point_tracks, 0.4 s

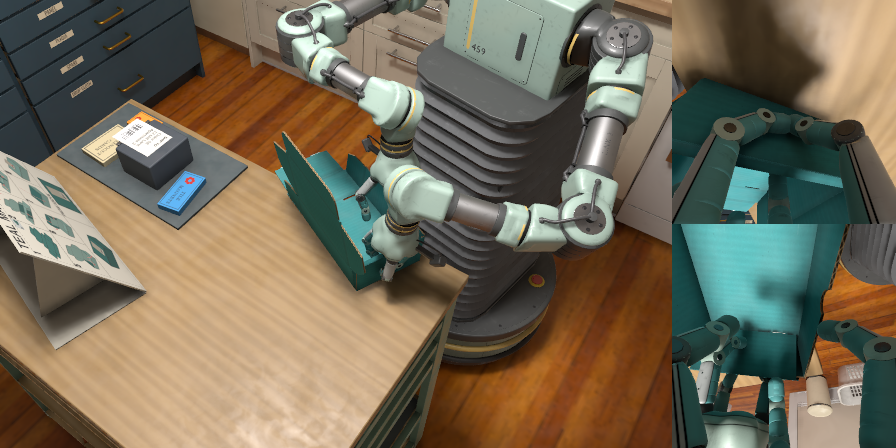R 116 -22 1234, 4 76 65, 100 -7 3, 80, tips 0 -54 146, 38 22 147, -44 15 145. L 95 83 1220, -13 57 81, -10 81 -58, 11, tips 0 10 144, 7 4 139, -14 -18 144. Base. Camera 1031, -1 -64 -77
0: (395.0, 162.1, 1.156)
1: (368.2, 213.9, 1.233)
2: (418.6, 210.3, 1.236)
3: (0.000, -0.054, 0.146)
4: (0.038, 0.022, 0.147)
5: (-0.044, 0.015, 0.145)
10: (396.4, 231.2, 1.122)
11: (383.1, 272.2, 1.211)
12: (384.0, 259.0, 1.229)
13: (0.000, 0.010, 0.144)
14: (0.007, 0.004, 0.139)
15: (-0.014, -0.018, 0.144)
base: (0.000, 0.000, 0.000)

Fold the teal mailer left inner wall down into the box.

0: (395.3, 161.9, 1.157)
1: (368.6, 213.6, 1.234)
2: (418.8, 209.9, 1.236)
4: (0.038, 0.022, 0.146)
5: (-0.044, 0.015, 0.146)
10: (397.1, 231.3, 1.125)
11: (384.2, 274.1, 1.211)
12: (385.0, 257.7, 1.233)
13: (0.000, -0.014, 0.127)
14: (-0.020, 0.010, 0.119)
15: (0.010, 0.011, 0.121)
